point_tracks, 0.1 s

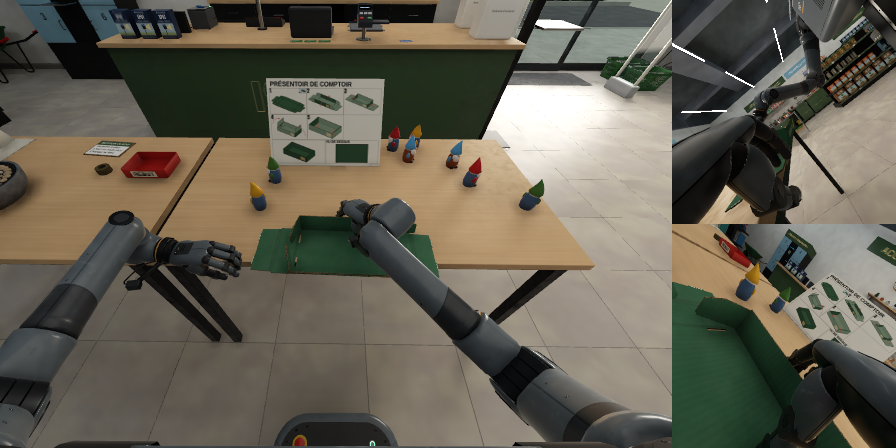R 41 13 738, -9 51 85, -47 -78 42, 96, tips 17 -12 121, 28 96 126, 6 107 125, -18 107 121. L -278 127 654, 61 54 58, -79 39 48, 36, tips 17 -21 124, 26 -73 125, 6 -73 124, -15 -73 121. Base. Head 0 48. Camera 1344, 0 -67 -74
0: (355.6, 203.7, 0.636)
1: (359.1, 243.8, 0.713)
2: (339.6, 212.5, 0.762)
3: (0.017, -0.012, 0.121)
4: (0.028, 0.096, 0.126)
5: (0.006, 0.107, 0.125)
6: (-0.018, 0.107, 0.121)
10: (182.5, 250.1, 0.584)
11: (221.0, 275.2, 0.667)
12: (233.7, 268.8, 0.641)
13: (0.017, -0.021, 0.124)
14: (0.026, -0.073, 0.125)
15: (0.006, -0.073, 0.124)
16: (-0.015, -0.073, 0.121)
base: (0.000, 0.000, 0.000)
head: (0.002, 0.839)

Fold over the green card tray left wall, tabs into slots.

0: (356.4, 208.5, 0.645)
1: (358.0, 244.8, 0.729)
2: (341.2, 217.0, 0.769)
3: (0.018, -0.007, 0.123)
4: (0.028, 0.094, 0.126)
6: (-0.018, 0.106, 0.121)
10: (191.2, 258.5, 0.614)
11: (226.9, 281.8, 0.697)
12: (239.3, 276.0, 0.670)
15: (0.006, -0.073, 0.125)
16: (-0.015, -0.074, 0.121)
